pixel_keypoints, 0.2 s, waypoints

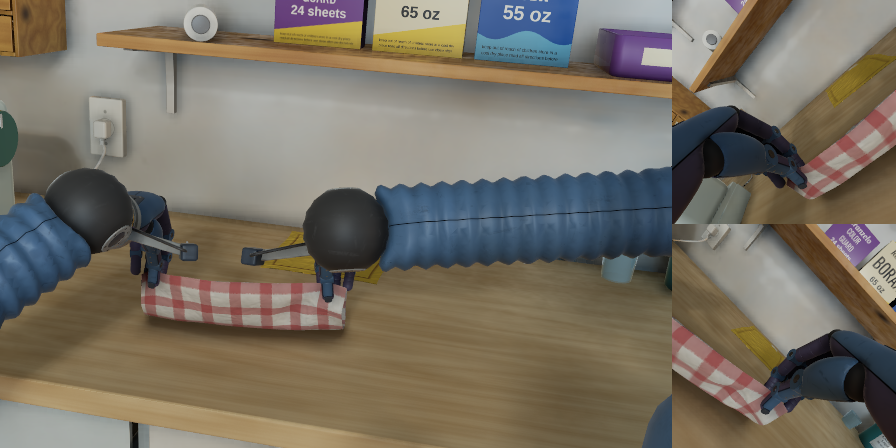R -10 77 967, -5 68 73, 6 -73 68, 1, tips 14 29 144, 24 45 142, 6 46 143, -10 42 138. L -237 61 972, -4 68 73, -7 73 -68, 0, tips 15 -30 144, 23 -45 142, 6 -43 143, -10 -42 138. Camera 469, 7 -95 -31

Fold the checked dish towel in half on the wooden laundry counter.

R493540479489639483490622480t501514499i498494497m500494497r500501500 L299518478311620481315601481t501486499i498508496m500505497r500499500
